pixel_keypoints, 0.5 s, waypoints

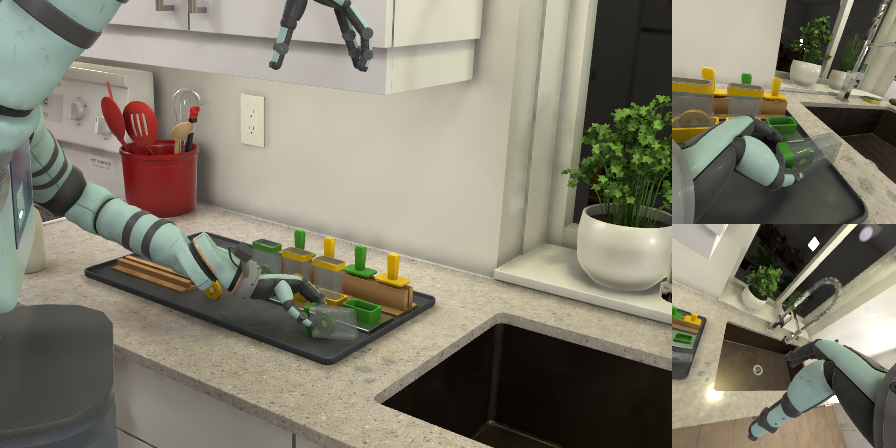R -20 -188 950, -3 95 30, 97 -5 25, 81, tips 13 -10 103, 18 89 104, 3 90 105. L -30 150 1311, 65 69 -31, -60 22 -77, 21, tips 13 -21 105, 18 -55 105, 4 -55 105. Base. Camera 563, 2 -96 -29

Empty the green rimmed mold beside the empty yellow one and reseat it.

R484115500439256500523256500 L430565503474643505484635496t502487497i500508497m499505499 B500500500
